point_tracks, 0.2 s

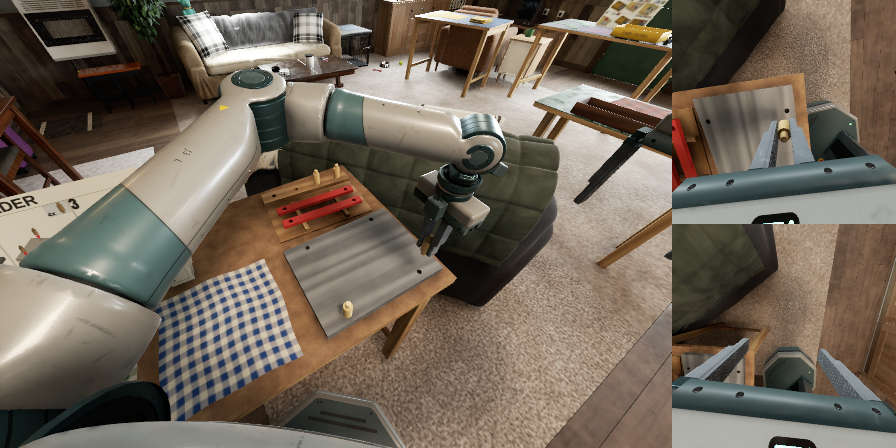R 494 -5 417, 0 67 75, 44 67 -60, 128. L 211 51 566, 0 66 75, 50 65 -57, 20. Base. Head 9 48. Camera 1385, 0 -67 -75
0: (704.9, 159.7, 0.327)
1: (580.4, 194.1, 0.461)
2: (681.4, 252.6, 0.372)
10: (443.6, 208.0, 0.476)
11: (432.7, 251.2, 0.554)
12: (420.1, 238.9, 0.577)
base: (0.000, 0.000, 0.000)
head: (0.160, 0.838)

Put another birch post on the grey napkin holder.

0: (704.4, 159.2, 0.327)
1: (580.1, 193.9, 0.461)
2: (681.2, 252.2, 0.372)
10: (446.6, 212.4, 0.477)
11: (432.3, 251.7, 0.560)
12: (426.0, 245.6, 0.572)
head: (0.161, 0.837)
